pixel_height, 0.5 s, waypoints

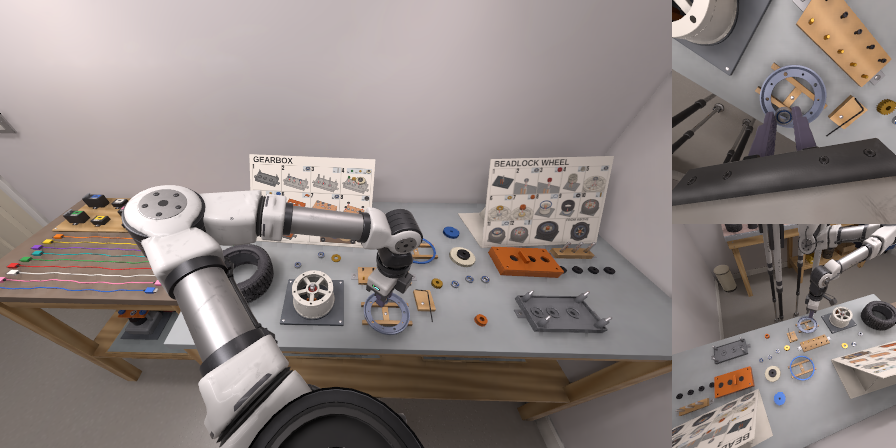R 119 525 318, 1 100 1, 66 -1 75, 22. Base. Head 0 42. Camera 627, 0 67 74, 100 0 0

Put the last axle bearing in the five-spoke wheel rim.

R323279116500499500495 B500501500 E498501
